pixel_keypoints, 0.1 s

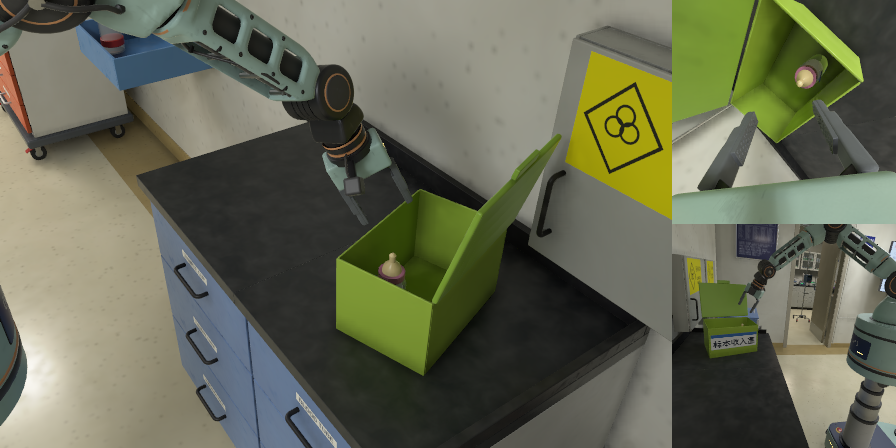R 77 -25 1045, 44 66 61, -88 45 16, 66. Camera 847, 0 -81 -59

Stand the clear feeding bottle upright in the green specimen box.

done
